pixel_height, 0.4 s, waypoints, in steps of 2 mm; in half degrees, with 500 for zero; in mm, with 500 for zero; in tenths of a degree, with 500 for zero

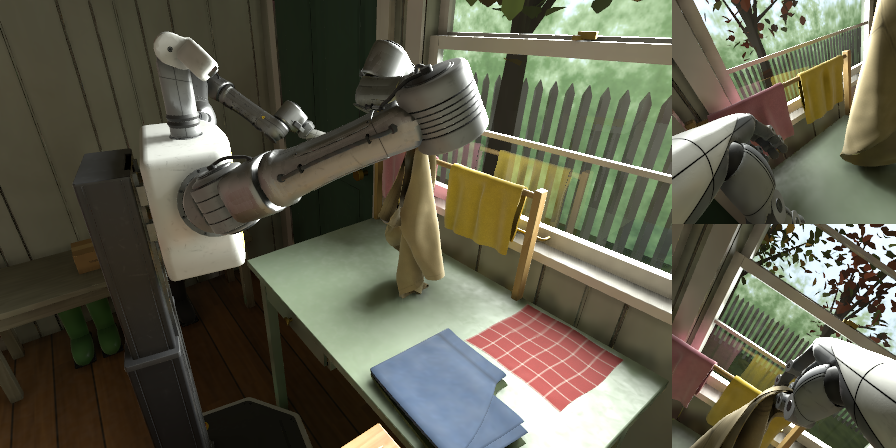R 227 242 1028, 26 92 28, 76 -38 53, 0, tips 19 51 131, 28 62 137, 5 58 135, -11 53 131. L -15 472 1313, 20 94 -29, -96 12 -26, 80, tips 11 -3 134, 25 -99 136, 7 -99 135, -12 -100 131. Base. Camera 1598, -1 46 89, 100 2 0

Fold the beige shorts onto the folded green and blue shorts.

R433113682498522498500t503530482i492473488m500489494r500501500 L340169564494487502500t500500500i500500500m500500500r500500500 B500500500
